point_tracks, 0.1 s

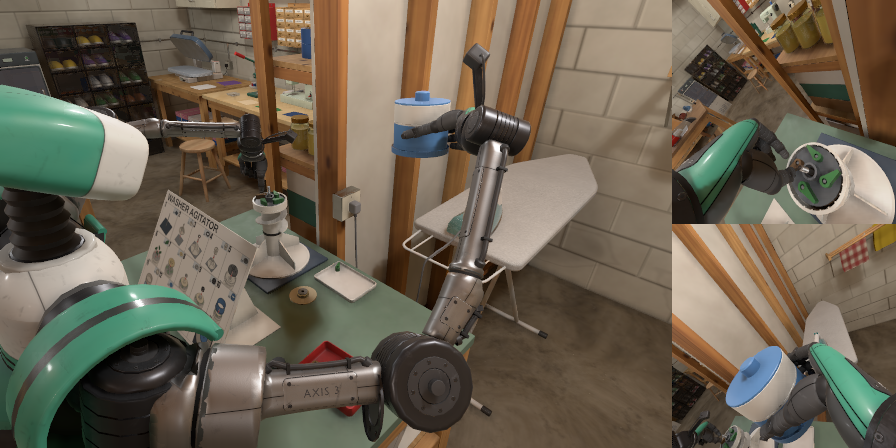R 172 -177 736, -60 -4 80, 76 -31 56, 91, tips 15 -11 123, 20 96 126, 3 95 126, -13 93 122, -28 94 107. L -218 -111 1152, 0 86 51, 22 49 -84, 5, tips 14 -32 124, 15 -61 125, 7 -43 74, -10 -40 66, -22 -39 59. Base. Camera 738, 0 -87 -50
0: (486.5, 116.3, 0.640)
1: (408.1, 133.2, 0.705)
2: (446.0, 122.8, 0.767)
3: (0.015, -0.011, 0.123)
4: (0.020, 0.096, 0.126)
5: (0.003, 0.095, 0.126)
6: (-0.013, 0.093, 0.122)
7: (-0.028, 0.094, 0.107)
10: (256.2, 145.1, 1.092)
11: (260.5, 186.6, 1.142)
12: (259.9, 183.0, 1.163)
13: (0.014, -0.032, 0.124)
14: (0.015, -0.061, 0.125)
15: (0.007, -0.043, 0.074)
16: (-0.010, -0.040, 0.066)
17: (-0.022, -0.039, 0.059)
base: (0.000, 0.000, 0.000)

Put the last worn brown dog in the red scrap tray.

0: (486.4, 116.0, 0.640)
1: (410.7, 132.2, 0.708)
2: (443.5, 123.1, 0.763)
3: (0.015, 0.024, 0.127)
4: (0.020, 0.076, 0.127)
5: (0.004, 0.083, 0.125)
6: (-0.013, 0.089, 0.122)
7: (-0.028, 0.095, 0.107)
10: (256.1, 146.7, 1.093)
11: (260.4, 188.1, 1.143)
12: (259.9, 184.4, 1.165)
15: (0.007, -0.043, 0.073)
16: (-0.010, -0.040, 0.065)
17: (-0.021, -0.040, 0.058)
